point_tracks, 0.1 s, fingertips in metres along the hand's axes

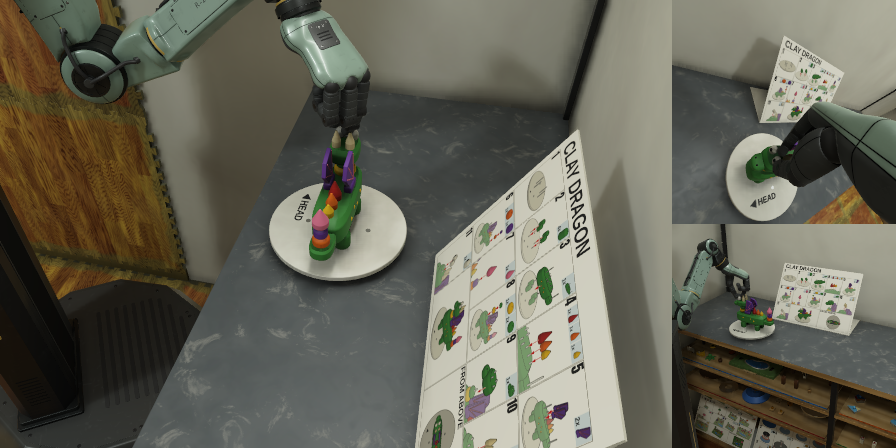R 7 -154 928, 1 72 69, 59 56 -59, 1, tips 19 42 148, 21 70 150, 8 53 89, -13 48 80. Base. Camera 715, -1 -72 -69
0: (339.1, 48.4, 0.845)
1: (335.3, 118.1, 0.935)
2: (343.5, 124.5, 0.922)
3 thumb: (0.019, 0.042, 0.148)
4 index: (0.021, 0.070, 0.150)
5 middle: (0.008, 0.053, 0.089)
6 ring: (-0.013, 0.048, 0.080)
base: (0.000, 0.000, 0.000)

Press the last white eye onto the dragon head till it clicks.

0: (339.2, 45.4, 0.842)
1: (335.3, 115.6, 0.931)
2: (343.5, 122.0, 0.919)
4 index: (0.021, 0.071, 0.150)
5 middle: (0.008, 0.053, 0.090)
6 ring: (-0.013, 0.048, 0.079)
